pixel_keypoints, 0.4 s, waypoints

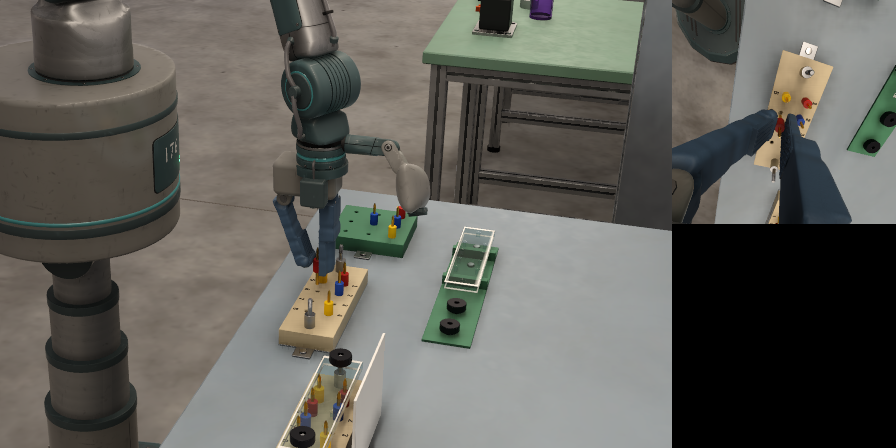R -20 52 1496, 0 91 42, 97 11 -23, 10. Camera 752, 3 -90 -43

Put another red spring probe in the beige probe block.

R484433501476555501494559501
